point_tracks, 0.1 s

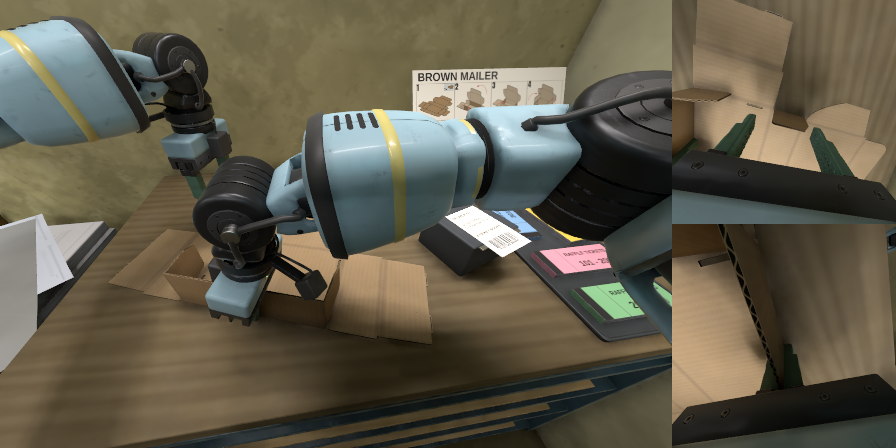R -126 131 369, -18 73 66, -17 64 -75, 3. L -229 -64 470, 0 77 64, 14 -64 76, 76. Base. Head -1 40. Camera 353, 0 -77 -64
0: (247.9, 260.0, 0.289)
1: (255.6, 302.2, 0.378)
2: (249.2, 315.9, 0.361)
10: (194.5, 127.4, 0.393)
11: (229.1, 178.0, 0.507)
12: (204.0, 204.6, 0.433)
base: (0.000, 0.000, 0.000)
head: (-0.017, 0.695)

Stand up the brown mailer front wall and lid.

0: (250.2, 268.2, 0.300)
1: (256.3, 309.6, 0.386)
2: (251.2, 321.4, 0.370)
10: (194.6, 127.4, 0.395)
11: (229.2, 177.6, 0.509)
12: (204.2, 204.1, 0.436)
head: (-0.018, 0.693)
